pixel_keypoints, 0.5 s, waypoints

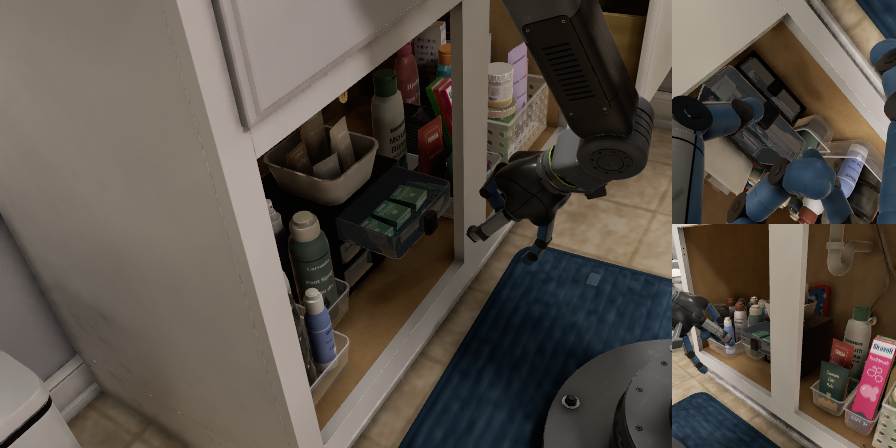R 216 -12 933, -35 34 87, -61 63 -49, 47, tips 0 -32 147, 86 0 147, 0 31 147, 21 0 94. Camera 774, -12 -79 -61

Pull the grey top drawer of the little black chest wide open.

done
